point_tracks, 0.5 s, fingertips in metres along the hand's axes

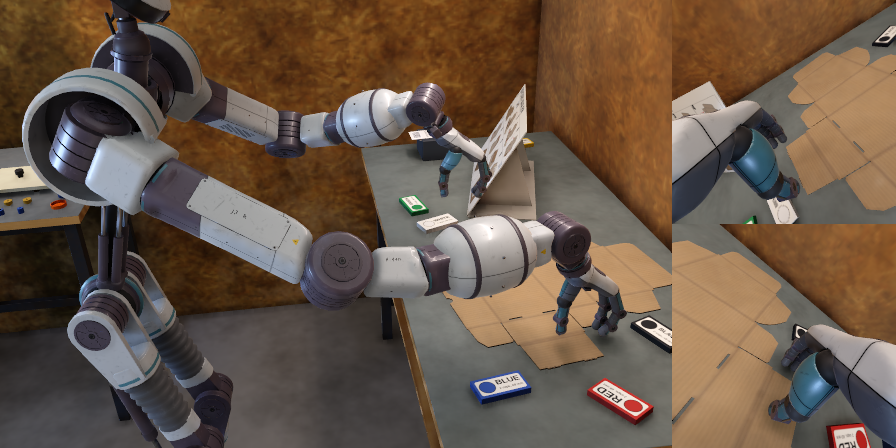R 513 212 1456, -9 90 44, 97 -1 24, 67, tips 22 16 154, 30 103 155, 6 104 154. L 327 -89 1808, -5 90 44, -99 2 -17, 68, tips 21 -13 154, 30 -102 155, 6 -102 155. Base. Camera 946, -7 -88 -47
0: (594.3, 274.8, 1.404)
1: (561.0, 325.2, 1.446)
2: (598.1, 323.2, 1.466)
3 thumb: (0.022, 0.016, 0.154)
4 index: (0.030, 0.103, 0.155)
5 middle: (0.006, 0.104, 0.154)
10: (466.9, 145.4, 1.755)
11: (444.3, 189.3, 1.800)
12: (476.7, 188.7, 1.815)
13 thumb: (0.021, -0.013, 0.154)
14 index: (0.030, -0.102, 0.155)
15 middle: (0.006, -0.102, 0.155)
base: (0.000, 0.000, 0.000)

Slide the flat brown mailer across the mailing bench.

0: (594.4, 274.9, 1.404)
1: (560.4, 325.3, 1.446)
2: (598.8, 323.2, 1.467)
3 thumb: (0.022, 0.012, 0.154)
5 middle: (0.006, 0.103, 0.154)
10: (500.5, 169.5, 1.775)
11: (477.5, 212.5, 1.817)
12: (507.3, 211.6, 1.837)
13 thumb: (0.021, -0.015, 0.153)
14 index: (0.030, -0.101, 0.154)
15 middle: (0.006, -0.101, 0.154)
